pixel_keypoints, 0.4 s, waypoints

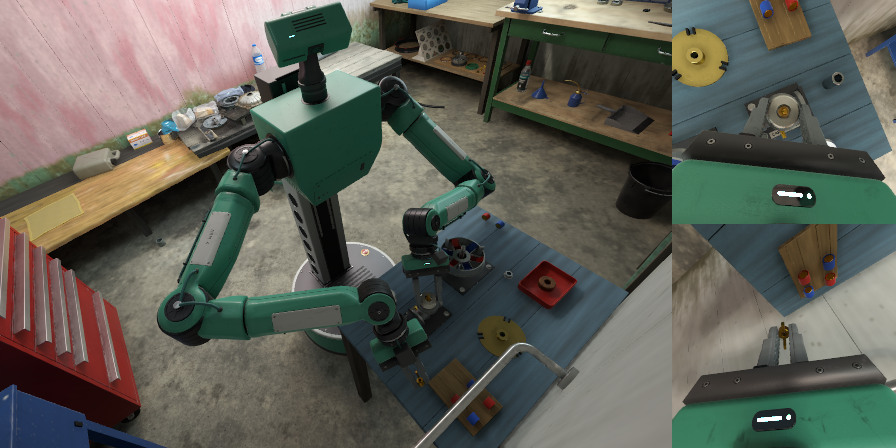R 176 328 680, 47 85 24, 88 -47 -4, 14. L 245 195 851, 15 96 23, -99 15 4, 42. Base. Camera 885, -14 -68 -72

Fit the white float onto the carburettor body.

R557664500577732499585725500 L587548508580613508600609508 B500500500
